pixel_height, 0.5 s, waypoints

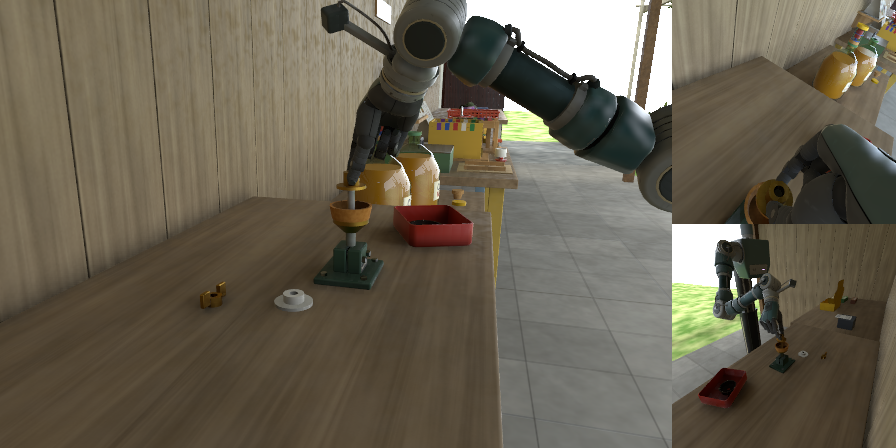R 24 120 706, -32 95 0, -1 -1 100, 7, tips 15 31 124, 15 62 125, 7 45 63, -10 43 56, -22 41 51. Camera 269, 0 26 96, 100 -1 0

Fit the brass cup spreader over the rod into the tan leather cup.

R351198111500500500493t502516495i503484494m500500500r500500500l501499500
